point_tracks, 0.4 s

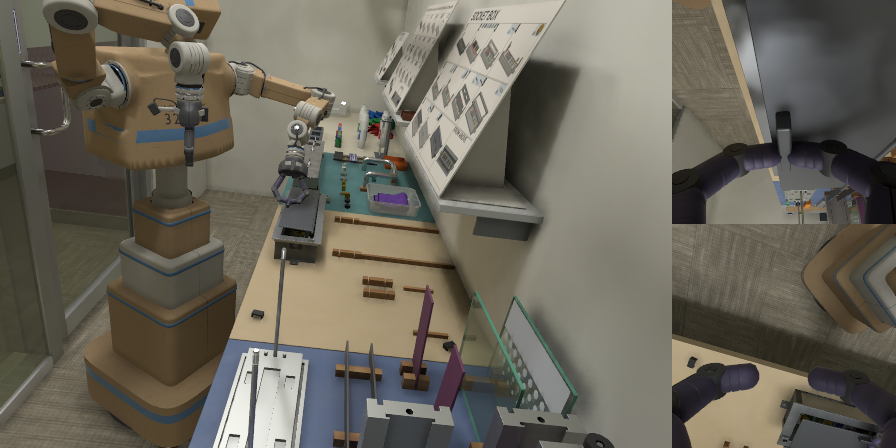R -344 -142 1076, -12 91 40, -25 -41 88, 33, tips 0 -25 130, 0 24 131. L -147 -60 1406, -11 97 -21, 99 12 4, 3, tips 0 10 130, 0 -9 130. Base. Camera 627, 12 -91 -40
0: (188.7, 111.2, 1.028)
1: (188.7, 165.9, 1.053)
2: (189.4, 159.3, 1.099)
3: (0.000, -0.025, 0.130)
4: (0.000, 0.024, 0.131)
10: (292.5, 166.7, 1.432)
11: (291.0, 203.9, 1.407)
12: (283.7, 203.0, 1.406)
13: (0.000, 0.010, 0.130)
14: (0.000, -0.009, 0.130)
base: (0.000, 0.000, 0.000)

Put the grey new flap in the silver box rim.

0: (188.7, 111.2, 1.028)
1: (188.7, 165.9, 1.053)
2: (189.5, 159.3, 1.099)
3: (0.000, -0.025, 0.131)
10: (290.4, 170.6, 1.434)
11: (289.8, 208.1, 1.411)
12: (283.4, 207.5, 1.411)
13: (0.000, -0.004, 0.119)
14: (0.000, 0.014, 0.113)
